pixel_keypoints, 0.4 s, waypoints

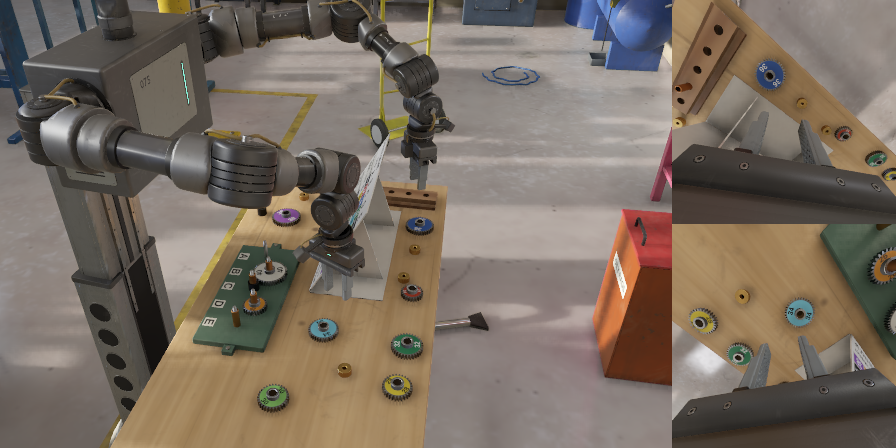R 4 138 1296, 3 83 56, -77 -34 54, 39. L 210 -113 1576, 2 82 57, 26 54 -80, 43. Base. Camera 988, -2 -83 -56

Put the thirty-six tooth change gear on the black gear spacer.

R499527500 L586423575588488573579470571 B500500500
